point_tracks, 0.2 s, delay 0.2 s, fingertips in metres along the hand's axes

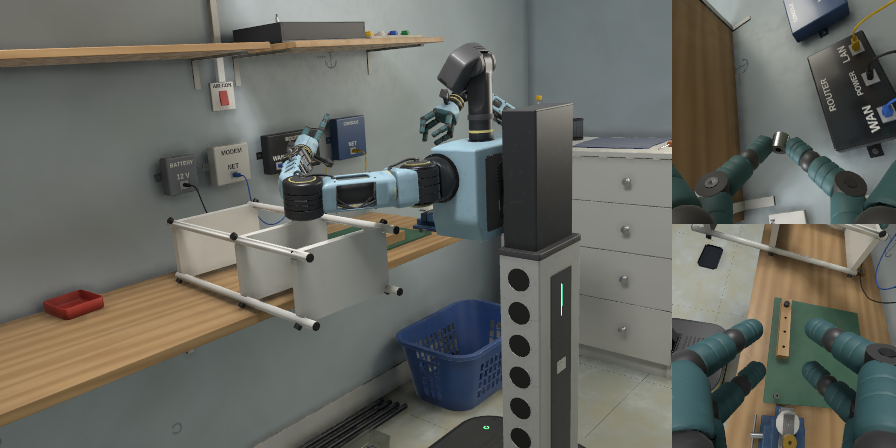R 299 -280 2004, -58 75 -34, -75 -32 58, 29, tips 18 -22 131, 19 23 131, -19 22 131, -19 -23 131. L -79 -252 1906, 12 -41 91, -40 82 42, 112, tips 19 92 115, 19 -92 115, -19 -16 133, -19 8 131. Base. Camera 1346, -8 -97 -23
0: (448.9, 108.7, 2.044)
1: (435.8, 136.5, 1.990)
2: (423.0, 132.9, 2.018)
3 thumb: (0.018, -0.022, 0.131)
4 index: (0.019, 0.023, 0.131)
5 middle: (-0.019, 0.022, 0.131)
6 ring: (-0.019, -0.023, 0.131)
10: (302.1, 151.5, 1.797)
11: (300.6, 158.1, 1.933)
12: (317.1, 120.0, 1.878)
13 thumb: (0.019, 0.092, 0.115)
14 index: (0.019, -0.092, 0.115)
15 middle: (-0.019, -0.016, 0.133)
16 ring: (-0.019, 0.008, 0.131)
base: (0.000, 0.000, 0.000)

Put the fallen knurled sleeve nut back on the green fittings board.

0: (448.7, 108.5, 2.042)
1: (435.7, 136.3, 1.987)
2: (422.8, 132.7, 2.016)
3 thumb: (0.018, -0.023, 0.131)
6 ring: (-0.019, -0.022, 0.132)
10: (301.7, 151.6, 1.795)
11: (300.2, 158.1, 1.931)
12: (316.7, 120.0, 1.876)
15 middle: (-0.019, -0.002, 0.128)
16 ring: (-0.019, -0.004, 0.125)
base: (0.004, -0.009, 0.009)
